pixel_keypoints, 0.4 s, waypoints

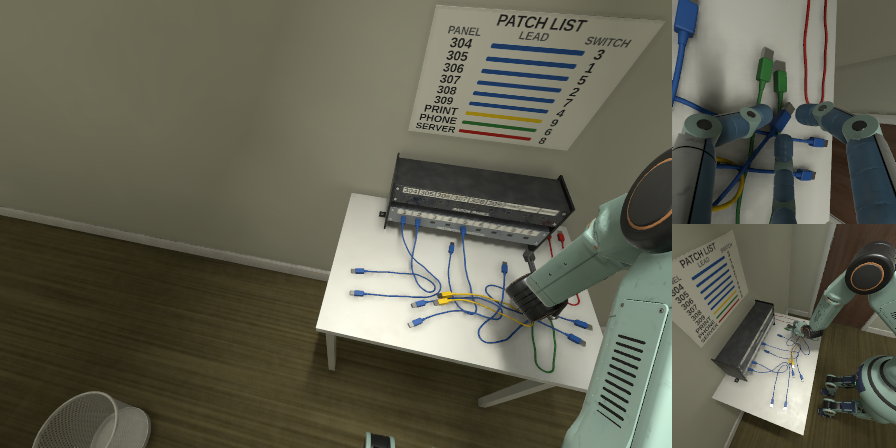R 538 180 750, 63 16 76, 72 25 -65, 24, tips 0 -20 146, 17 10 147, -17 10 146. Base. Camera 758, 0 -62 -78

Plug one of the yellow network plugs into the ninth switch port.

R696601505675584522698586532t500500500i500500500m500500500 B500500500
